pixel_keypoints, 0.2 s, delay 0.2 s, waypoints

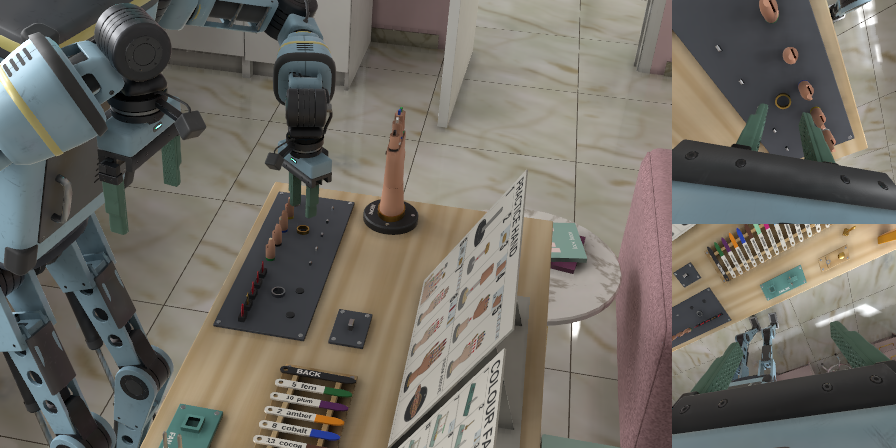R -234 -31 1230, -3 83 56, -39 50 -77, 110. L -63 -36 1905, -4 83 56, -60 -47 65, 40. Base. Camera 1100, 3 -83 -56

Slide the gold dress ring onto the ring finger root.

R303332500338424500281501500 L468404507457473506476495507 B500500500
